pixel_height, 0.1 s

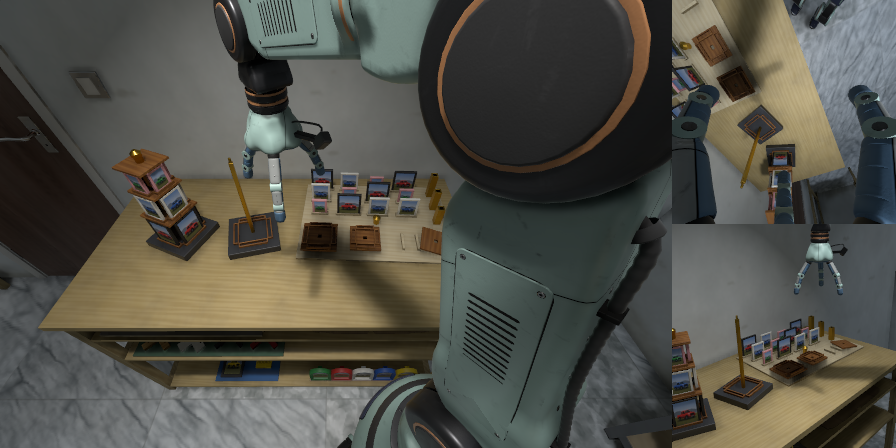R -100 337 414, 0 100 0, -83 0 -56, 142, tips 0 -82 147, 71 41 147, -71 41 147. Base. Head -34 47. Camera 764, 0 74 68, 100 0 0

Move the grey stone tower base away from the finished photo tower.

R281180431
